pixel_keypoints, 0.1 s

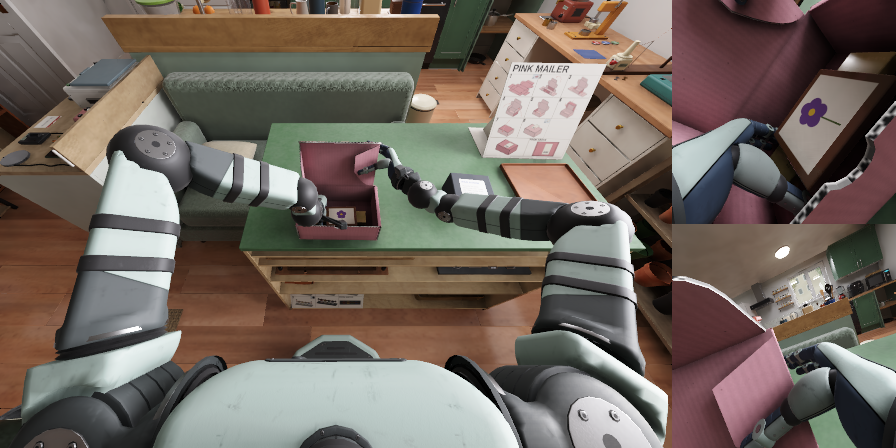R 85 -197 652, -91 -19 37, 33 -87 36, 81, tips 12 -19 100, 17 88 104, 3 89 106, -11 90 102. L -46 -22 705, 0 51 86, -8 86 -50, 81, tips 12 13 102, 18 -89 104, 3 -92 105, -11 -90 102. Base. Head 0 57. Camera 1442, 0 -54 -84

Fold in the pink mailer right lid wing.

R569403507523418507533379507t499502501i500500500m500500500 L482461529483513526485478520t507471505i499499500m500519503 B500500500
